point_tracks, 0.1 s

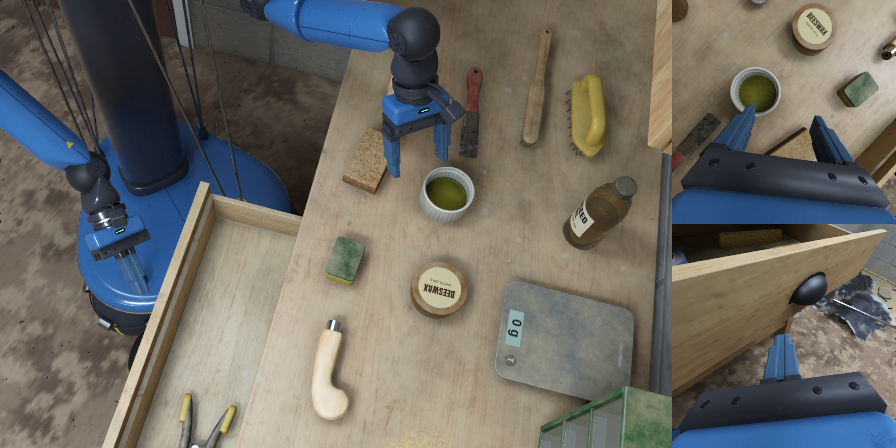R -353 114 1317, 37 92 14, -72 38 -58, 0. L 134 -105 1197, 10 75 65, -92 32 -24, 77. Camera 1297, 9 -42 -91
0: (111.5, 225.1, 1.300)
1: (143.8, 283.9, 1.323)
2: (134.0, 288.7, 1.311)
10: (414.8, 95.1, 1.119)
11: (390.0, 167.6, 1.185)
12: (442.7, 149.7, 1.209)

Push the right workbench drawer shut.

0: (118.9, 229.6, 1.297)
1: (152.9, 287.4, 1.321)
2: (143.0, 292.6, 1.310)
10: (400.4, 71.0, 1.111)
11: (372.7, 148.5, 1.171)
12: (435.5, 127.8, 1.199)
